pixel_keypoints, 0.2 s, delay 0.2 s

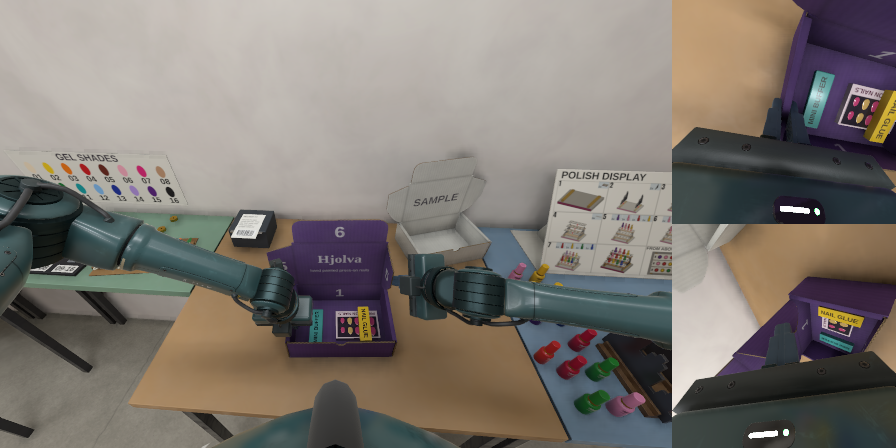R 134 122 563, -31 12 94, 0 99 -13, 0. L -102 228 600, 0 57 82, 100 0 0, 9. Base. Head 0 40. Camera 1434, 0 -77 -64

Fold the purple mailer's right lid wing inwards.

R559584502541570510541584510 L446625505460648504450648504 B500500500
